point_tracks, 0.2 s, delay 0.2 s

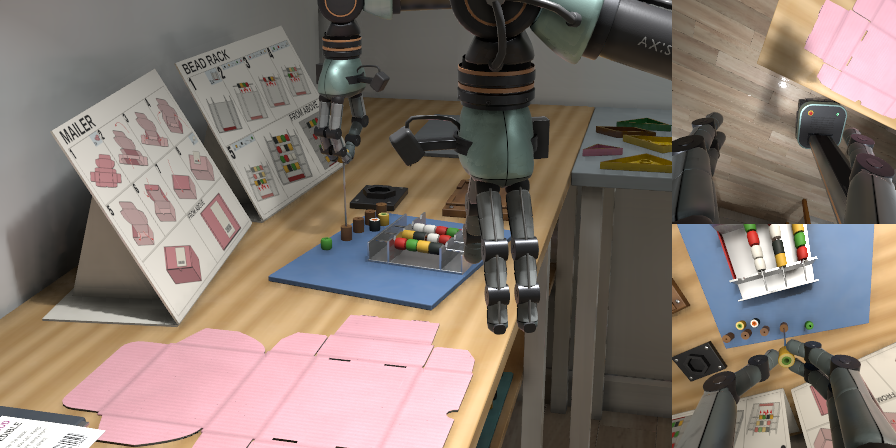R 13 -113 1733, 2 95 32, -59 27 -76, 7, tips 0 -13 145, 12 11 146, -12 11 147. L 128 44 918, 2 95 32, -8 -32 95, 126, tips 0 75 145, 12 -74 147, -12 -74 147. Base. Camera 599, -2 -95 -32
0: (341.6, 73.1, 1.695)
1: (348.2, 148.1, 1.743)
2: (338.1, 151.9, 1.723)
3: (0.000, -0.013, 0.145)
4: (0.012, 0.011, 0.146)
5: (-0.012, 0.011, 0.147)
10: (493.9, 134.6, 0.880)
11: (473.2, 247.0, 0.987)
12: (511.5, 311.8, 0.849)
13: (0.000, 0.075, 0.145)
14: (0.012, -0.074, 0.147)
15: (-0.012, -0.074, 0.147)
base: (0.000, 0.000, 0.000)

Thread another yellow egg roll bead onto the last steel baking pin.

0: (344.1, 114.0, 1.715)
1: (349.3, 187.5, 1.760)
2: (341.8, 190.6, 1.745)
3: (0.000, -0.009, 0.144)
4: (0.012, 0.009, 0.145)
5: (-0.012, 0.007, 0.145)
10: (493.8, 134.5, 0.880)
11: (473.1, 246.9, 0.987)
12: (511.3, 311.7, 0.849)
